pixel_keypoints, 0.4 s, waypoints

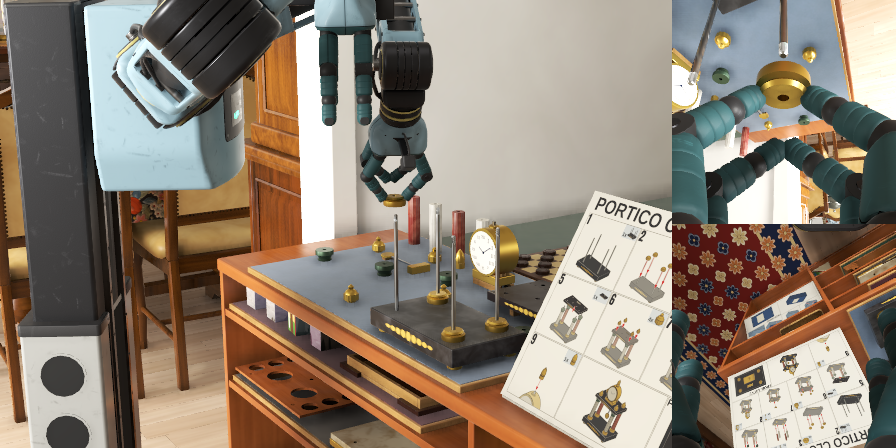R 12 -133 1237, 2 97 25, 1 -25 97, 112, tips 19 -66 131, 19 66 131, -19 66 131, -19 -66 131. L 85 -59 1686, -5 72 70, -99 5 -11, 20, tips 19 17 130, 19 -19 131, -19 -5 126, -19 6 127. Base. Camera 603, -2 -97 -25

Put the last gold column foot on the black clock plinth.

R508156500i500500500m500500500 L563356497548449497564448496t500486495i502525489m500508496r500490495 B500500500
